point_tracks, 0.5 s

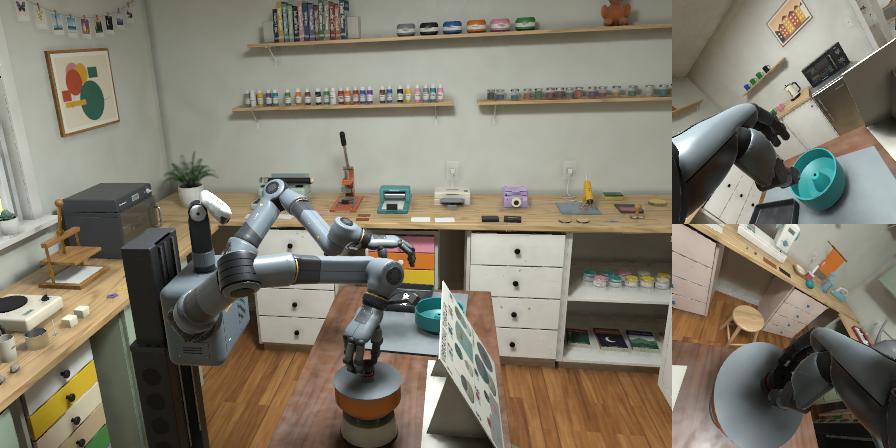R 72 335 1377, 5 94 33, -67 28 -68, 39, tips 17 19 124, 26 75 125, 6 75 125, -13 40 66. L 207 133 1798, 50 82 29, -87 49 11, 44, tips 17 -17 123, 26 -77 124, 6 -77 125, -15 -78 121. Base. Camera 943, -5 -95 -31
0: (363.5, 318.5, 1.337)
1: (373.0, 357.6, 1.397)
2: (357.2, 368.6, 1.356)
3: (0.017, 0.019, 0.124)
4: (0.026, 0.075, 0.125)
5: (0.006, 0.075, 0.125)
6: (-0.013, 0.040, 0.066)
10: (383.0, 234.4, 1.763)
11: (392.2, 270.5, 1.801)
12: (410.2, 260.7, 1.794)
13: (0.017, -0.017, 0.123)
14: (0.026, -0.077, 0.124)
15: (0.006, -0.077, 0.125)
16: (-0.015, -0.078, 0.121)
base: (0.000, 0.000, 0.000)

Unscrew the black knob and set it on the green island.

0: (363.6, 318.5, 1.337)
1: (371.3, 358.8, 1.393)
2: (359.1, 367.3, 1.361)
3: (0.017, 0.023, 0.124)
4: (0.025, 0.065, 0.125)
5: (0.006, 0.066, 0.125)
6: (-0.013, 0.040, 0.067)
10: (383.0, 234.3, 1.764)
11: (392.2, 270.5, 1.802)
12: (410.1, 260.7, 1.795)
13: (0.017, -0.017, 0.124)
15: (0.006, -0.078, 0.124)
16: (-0.016, -0.078, 0.121)
base: (0.000, 0.000, 0.001)
